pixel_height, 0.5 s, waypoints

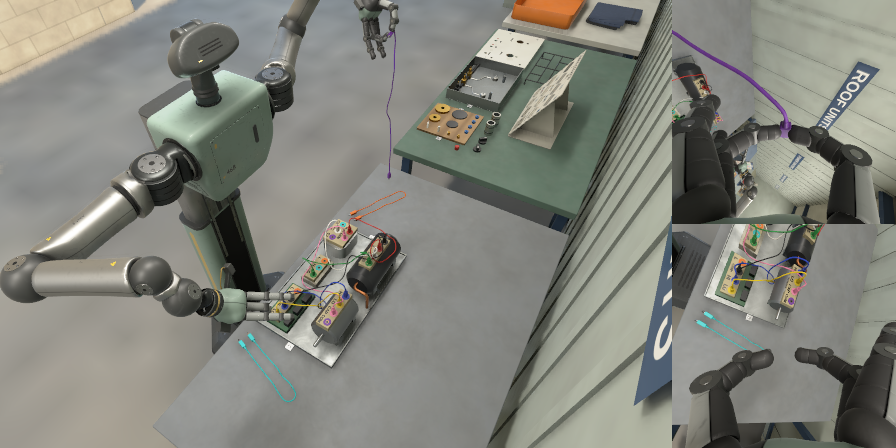R -221 922 527, 49 82 31, 87 -47 -14, 22, tips 0 -20 129, 23 103 129, 0 19 131, -23 102 129. L 139 578 1234, 50 43 -75, 47 -86 -19, 6, tips 0 14 129, 23 -77 145, 0 -10 130, -23 -77 145. Base. Camera 1247, -3 75 66, 100 4 0

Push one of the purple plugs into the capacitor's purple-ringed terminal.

R258312325500500500501t500500500i500500500m500500500r500500500 L395033670497499504494t500488492i500500500m500520486r500499500 B500500500
